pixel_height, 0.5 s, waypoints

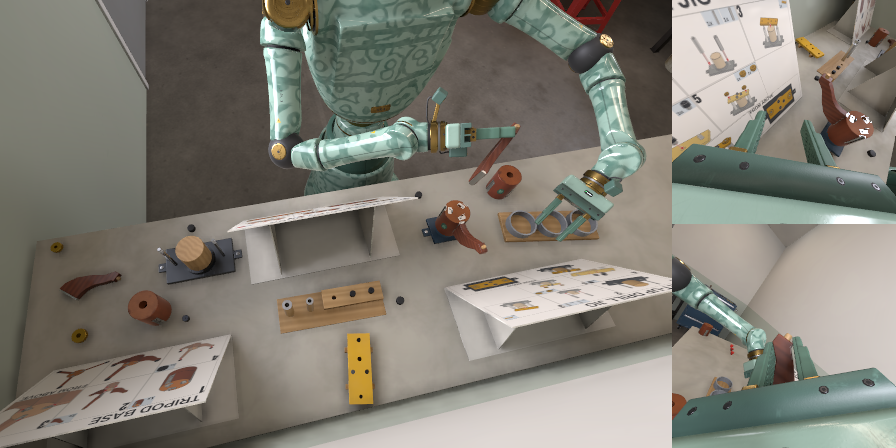R 373 578 483, 95 -28 -11, -29 -73 -62, 25. L 546 772 357, -59 58 -57, -69 0 72, 50. Base. Camera 966, 4 91 42, 100 -4 0

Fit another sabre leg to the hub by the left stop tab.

R499161226489526491490 L550227194 B500500500
